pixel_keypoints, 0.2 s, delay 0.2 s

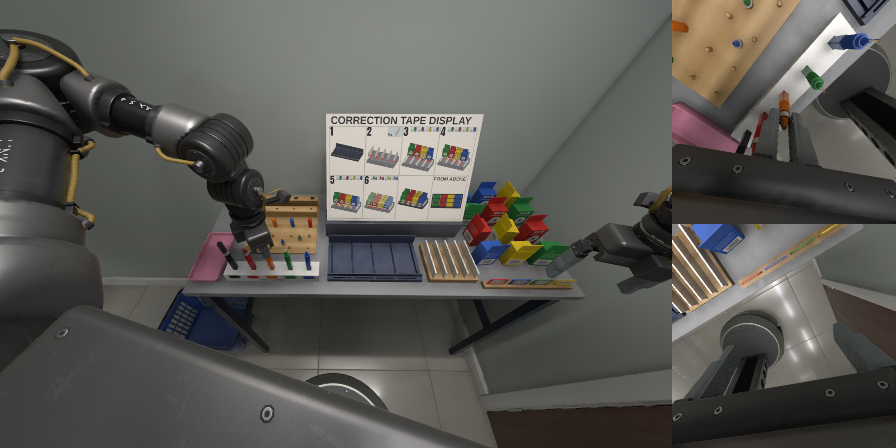R 478 102 422, 0 65 76, 96 21 -18, 110. L -180 67 565, 0 65 76, 47 67 -57, 13. Camera 597, 0 -65 -76

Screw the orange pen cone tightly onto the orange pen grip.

R820523500 L415490503426542509430533497
